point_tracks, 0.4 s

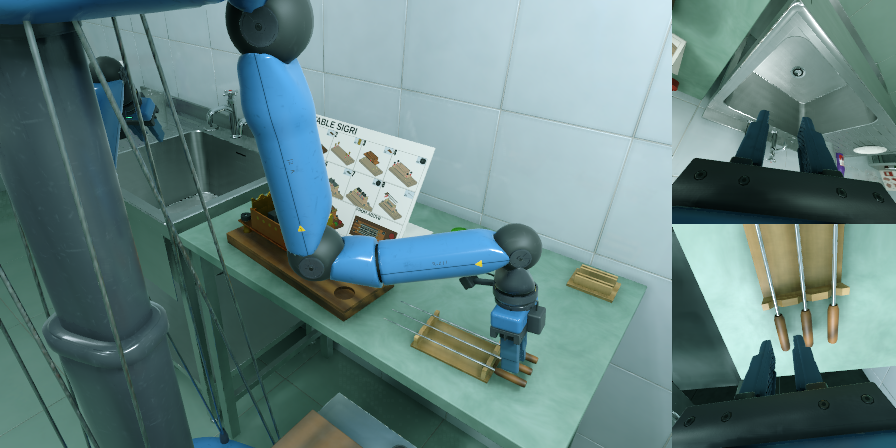R 312 237 839, 14 90 42, 59 -41 69, 24. L -473 -228 1223, 7 41 91, -99 -6 11, 36. Base. Camera 704, 0 -86 -51
0: (513.8, 301.0, 0.789)
1: (508.2, 365.3, 0.824)
2: (516.6, 350.1, 0.855)
10: (128.5, 104.2, 1.114)
11: (140.1, 133.5, 1.226)
12: (160.8, 134.4, 1.220)
base: (0.000, 0.000, 0.000)

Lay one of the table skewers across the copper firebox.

0: (512.4, 311.9, 0.798)
1: (506.9, 375.0, 0.833)
2: (515.3, 359.6, 0.864)
10: (128.7, 104.2, 1.113)
11: (140.2, 133.5, 1.225)
12: (160.9, 134.4, 1.219)
